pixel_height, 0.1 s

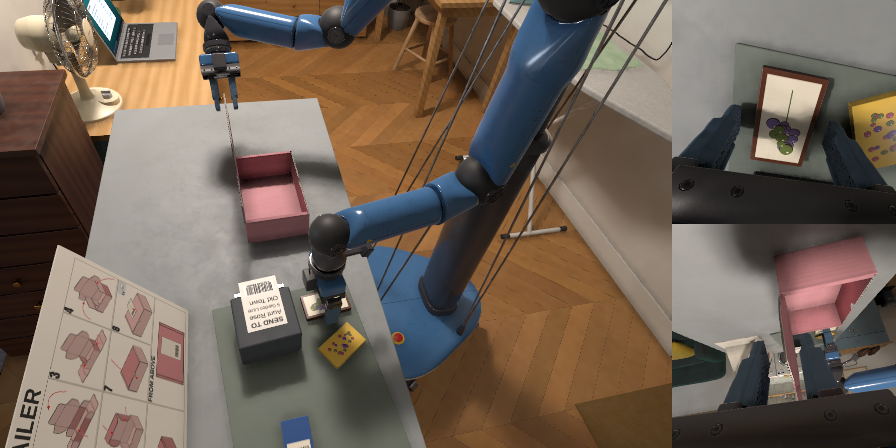R -236 643 933, 19 67 -72, 97 -2 24, 33. L 30 804 470, 1 100 0, 32 0 -95, 84. Base. Camera 833, 5 76 65, 100 -7 0

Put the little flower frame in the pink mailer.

R226104190 L323301022500500500500 B500500500
